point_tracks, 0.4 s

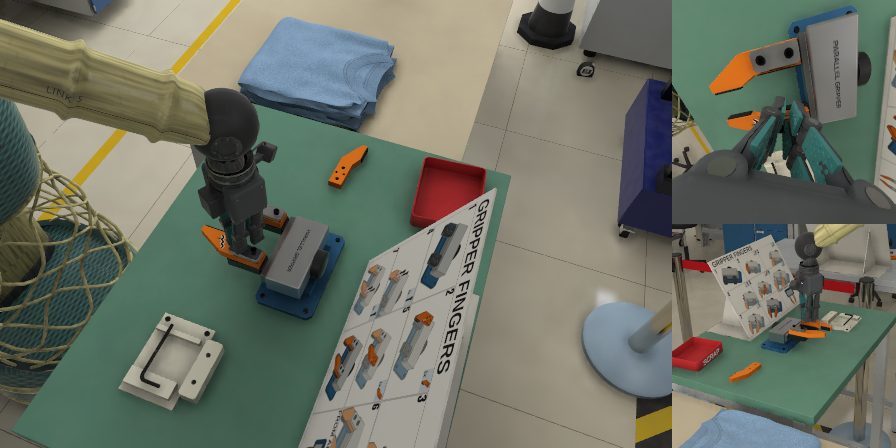R -142 17 833, -3 59 80, 63 63 -45, 8. Camera 787, 2 -59 -81
0: (233.8, 183.3, 0.737)
1: (238.6, 227.8, 0.840)
2: (248.7, 239.5, 0.827)

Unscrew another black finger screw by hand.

0: (225.5, 180.6, 0.740)
1: (230.1, 230.6, 0.836)
2: (242.9, 231.1, 0.836)
